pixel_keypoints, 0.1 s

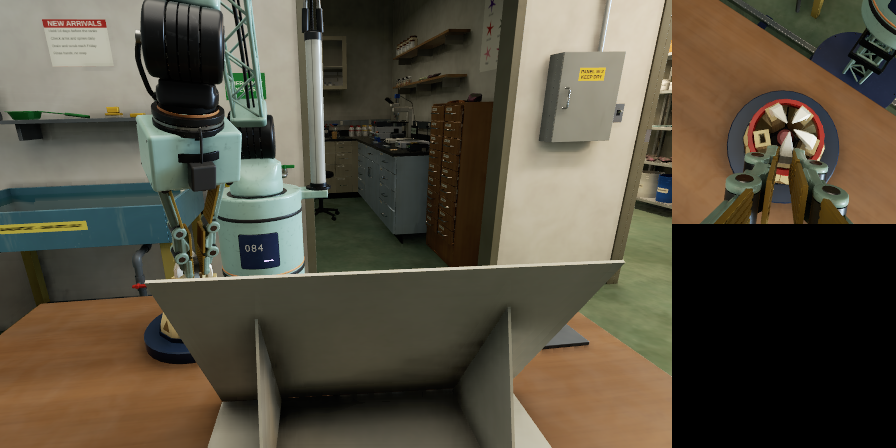R -238 62 624, -18 82 54, 82 -18 54, 13. Camera 399, -2 -96 -29

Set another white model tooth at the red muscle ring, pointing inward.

R357466502354558507365555496
